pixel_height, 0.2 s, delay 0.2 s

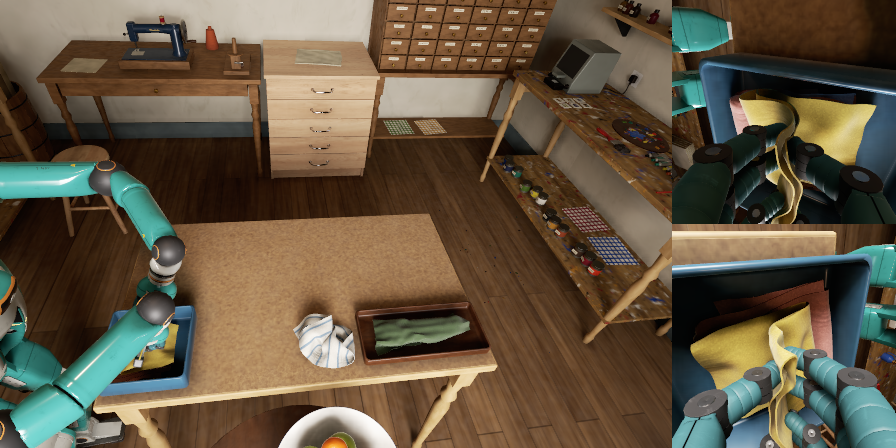R -414 917 490, -41 90 12, -91 -39 -12, 0, tips 0 -7 146, 12 6 148, -12 5 147. L -425 918 567, -36 90 -24, 91 40 12, 0, tips 0 7 146, 12 -4 147, -12 -4 148. Base. Camera 1000, 5 69 72, 100 -7 0

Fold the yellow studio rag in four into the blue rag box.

R153348065499500509500t500524486i500481490m500484492 L157322061499500508501t500476486i500519490m500518491 B500500500
